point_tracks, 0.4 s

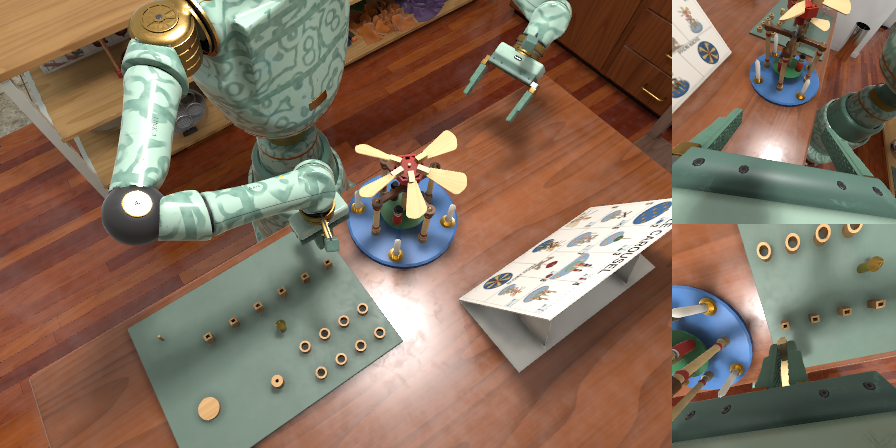R -26 36 986, 7 50 87, -84 50 -22, 11. L 355 -280 1064, -53 79 32, -69 -62 38, 110. Base. Camera 1765, -5 -47 -88
0: (317.1, 210.6, 0.883)
1: (329.0, 236.1, 0.990)
2: (316.9, 243.4, 0.983)
10: (522.8, 54.9, 1.025)
11: (466.2, 87.6, 1.089)
12: (512.1, 116.7, 1.040)
base: (0.000, 0.000, 0.000)

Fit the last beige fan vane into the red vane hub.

0: (328.7, 168.0, 0.793)
1: (337.9, 202.1, 0.900)
2: (328.6, 206.1, 0.897)
10: (522.8, 54.8, 1.025)
11: (466.3, 87.6, 1.089)
12: (512.2, 116.7, 1.040)
